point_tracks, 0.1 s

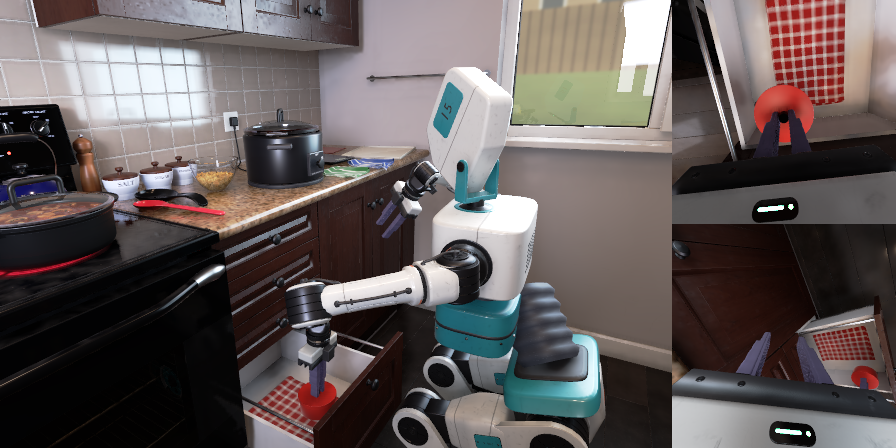R 165 15 1457, -44 66 60, 27 74 -61, 50. L -53 479 1216, -3 94 34, 52 -28 81, 16. Base. Camera 1226, -3 -95 -31
0: (401.3, 203.3, 1.384)
1: (379.3, 219.7, 1.478)
2: (386.1, 234.8, 1.435)
10: (317.1, 353.7, 1.175)
11: (320.1, 384.6, 1.230)
12: (313.1, 392.1, 1.201)
base: (0.000, 0.000, 0.000)

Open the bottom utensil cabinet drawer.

0: (403.9, 192.2, 1.398)
1: (379.8, 206.4, 1.492)
2: (387.3, 222.2, 1.457)
10: (318.3, 360.2, 1.182)
11: (319.7, 392.3, 1.231)
12: (315.8, 396.5, 1.215)
